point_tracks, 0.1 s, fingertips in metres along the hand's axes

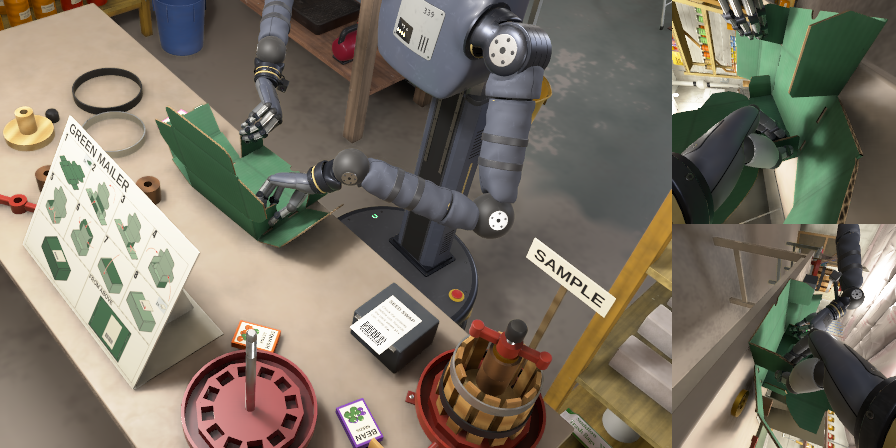R -206 -202 1658, -66 74 -9, 70 57 -43, 0, tips 15 41 124, 19 53 125, 4 53 125, -13 48 121, -27 50 109. L -138 -12 1512, -53 82 24, 69 57 -44, 0, tips 16 -41 124, 22 -54 126, 4 -53 125, -12 -52 121, -27 -53 108. Base. Camera 1140, 10 -68 -73
0: (280.8, 98.0, 1.669)
1: (243.4, 133.5, 1.662)
2: (249.0, 137.9, 1.653)
3 thumb: (0.015, 0.041, 0.124)
4 index: (0.019, 0.053, 0.125)
5 middle: (0.004, 0.053, 0.125)
6 ring: (-0.013, 0.048, 0.121)
7 little: (-0.027, 0.050, 0.109)
10: (299.3, 169.9, 1.483)
11: (273.0, 219.8, 1.507)
12: (266.9, 214.4, 1.516)
13 thumb: (0.016, -0.041, 0.124)
14 index: (0.022, -0.054, 0.126)
15 middle: (0.004, -0.053, 0.125)
16 ring: (-0.012, -0.052, 0.121)
17 little: (-0.027, -0.053, 0.108)
base: (0.000, 0.000, 0.000)

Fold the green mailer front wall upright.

0: (280.4, 97.9, 1.667)
1: (243.4, 133.8, 1.662)
2: (248.9, 138.2, 1.653)
3 thumb: (0.019, 0.068, 0.109)
4 index: (0.020, 0.036, 0.118)
5 middle: (0.005, 0.044, 0.121)
7 little: (-0.027, 0.049, 0.109)
10: (299.0, 171.2, 1.485)
11: (273.1, 221.2, 1.509)
12: (266.9, 215.8, 1.518)
13 thumb: (0.020, -0.069, 0.111)
14 index: (0.019, -0.033, 0.116)
15 middle: (0.005, -0.046, 0.121)
16 ring: (-0.012, -0.049, 0.119)
